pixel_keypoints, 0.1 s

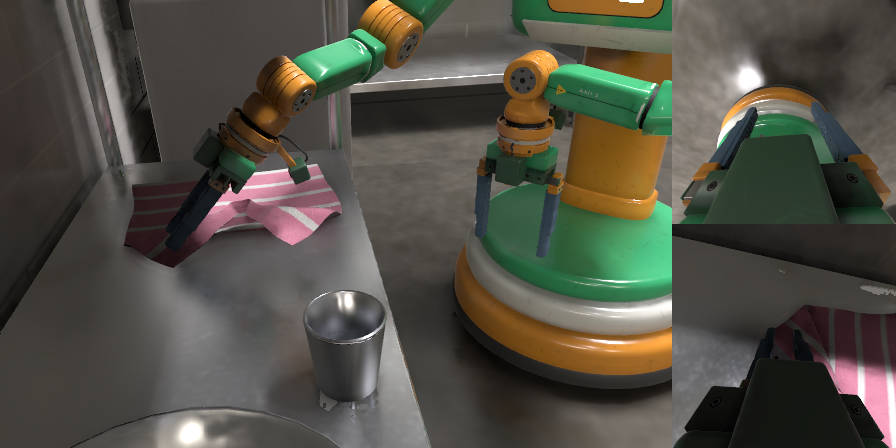R -200 11 710, -62 74 25, -23 -47 85, 26. L 246 19 798, 4 87 49, -77 -28 57, 80. Camera 682, -4 -87 -49

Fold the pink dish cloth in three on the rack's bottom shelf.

R401430513342547513344520513 L683401500641504500708535500
